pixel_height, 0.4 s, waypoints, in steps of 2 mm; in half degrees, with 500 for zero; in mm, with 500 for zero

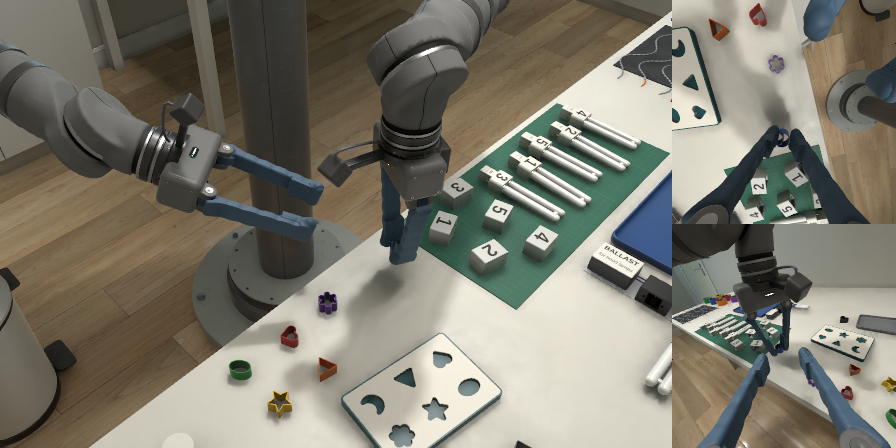R -36 501 538, 93 35 -11, -12 0 -99, 46. L 79 566 543, 0 100 0, -32 0 95, 16. Camera 1395, 0 70 72, 100 0 0

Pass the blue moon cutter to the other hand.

R345222437500500500500 L395245419500416500496
